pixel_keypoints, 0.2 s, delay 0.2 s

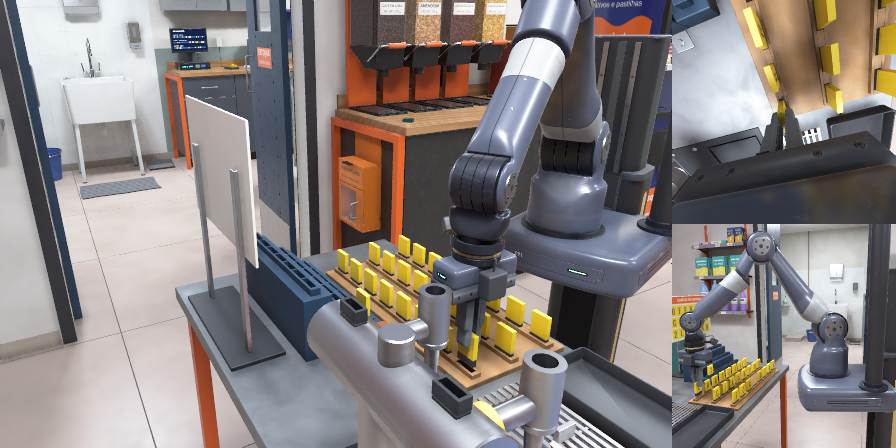R 188 157 742, 1 94 35, 88 -18 45, 7. Base. Camera 1281, -1 -94 -35

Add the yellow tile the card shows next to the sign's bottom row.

R617465499606588501617583497 B500500500
